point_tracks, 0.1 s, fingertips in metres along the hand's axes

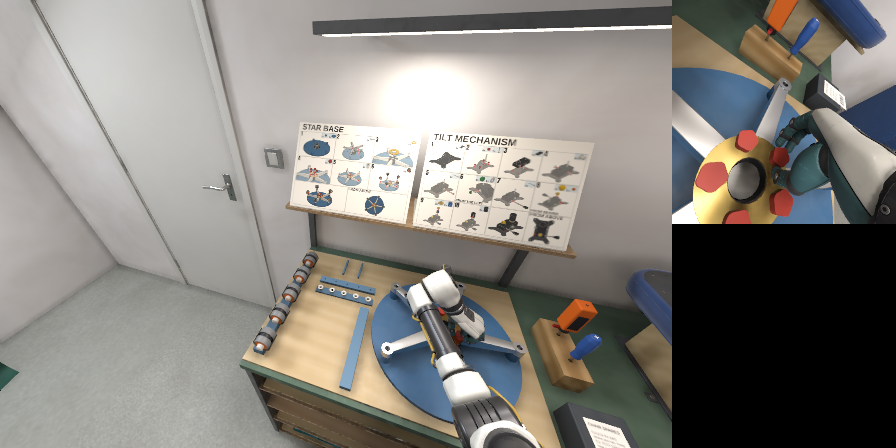R 387 341 732, 0 81 58, 92 22 -31, 26, tips 12 26 124, 24 68 125, 6 67 125, -10 43 56, -22 42 51. Base. Head -13 35. Camera 817, 0 -81 -58
0: (472.7, 309.9, 0.662)
1: (451.6, 330.3, 0.739)
2: (467.9, 335.8, 0.724)
3 thumb: (0.012, 0.026, 0.124)
4 index: (0.024, 0.068, 0.125)
5 middle: (0.006, 0.067, 0.125)
6 ring: (-0.010, 0.043, 0.056)
7 little: (-0.022, 0.042, 0.051)
base: (0.000, 0.000, 0.000)
head: (-0.222, 0.614)

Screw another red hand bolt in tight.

0: (472.7, 309.8, 0.662)
1: (451.4, 331.5, 0.736)
2: (467.8, 334.5, 0.728)
3 thumb: (0.014, 0.025, 0.124)
4 index: (0.024, 0.069, 0.125)
5 middle: (0.006, 0.067, 0.124)
6 ring: (-0.010, 0.041, 0.062)
7 little: (-0.021, 0.039, 0.055)
